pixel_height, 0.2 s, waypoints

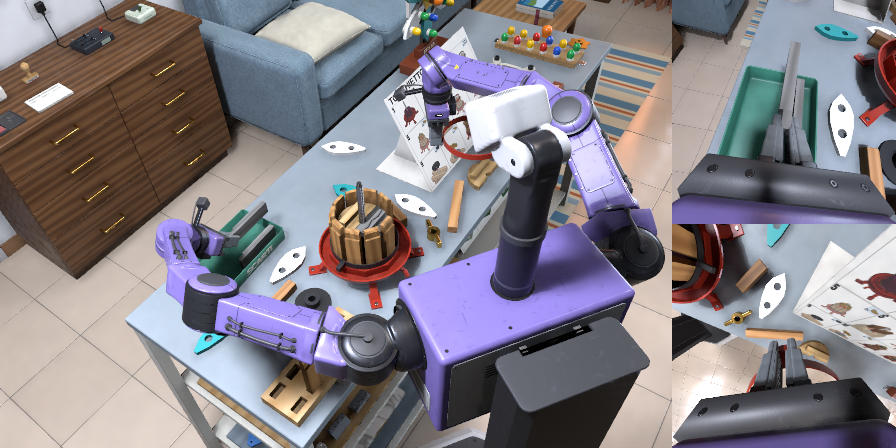R 157 985 1192, 0 100 0, -1 0 100, 11. L -376 1120 1015, 40 70 59, 82 0 -57, 10. Base. Camera 1206, -7 73 68, 100 10 0

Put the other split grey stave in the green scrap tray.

R435137222500500499489 L225245068500500500490 B500500500
